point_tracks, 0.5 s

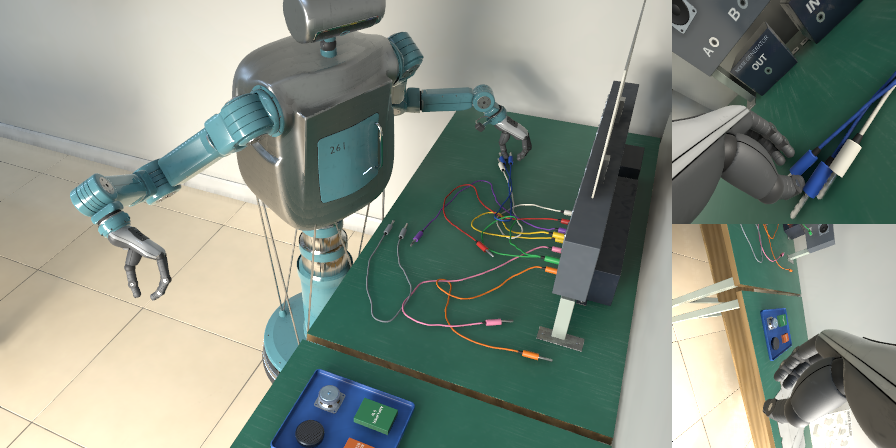R -387 139 1290, -4 99 12, 99 5 -12, 25, tips 15 27 124, 21 67 125, 4 67 125. L 566 -219 2013, 10 75 65, -96 -9 25, 25, tips 15 -27 124, 21 -66 125, 4 -67 125. Base. Camera 1114, -4 -78 -62
0: (145.8, 232.8, 1.276)
1: (135.4, 290.1, 1.293)
2: (156.3, 291.5, 1.287)
3: (0.015, 0.027, 0.124)
4: (0.021, 0.067, 0.125)
5: (0.004, 0.067, 0.125)
10: (515.3, 122.4, 1.935)
11: (504.9, 154.1, 2.018)
12: (519.4, 155.0, 2.007)
13: (0.015, -0.027, 0.124)
14: (0.021, -0.066, 0.125)
15: (0.004, -0.067, 0.125)
base: (0.000, 0.000, 0.000)

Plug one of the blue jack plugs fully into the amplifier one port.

0: (145.9, 232.8, 1.276)
1: (135.4, 290.1, 1.293)
2: (156.3, 291.5, 1.287)
4: (0.021, 0.068, 0.125)
10: (514.2, 125.0, 1.929)
11: (503.9, 156.7, 2.012)
12: (518.2, 157.6, 2.001)
13: (0.015, -0.028, 0.124)
14: (0.021, -0.067, 0.125)
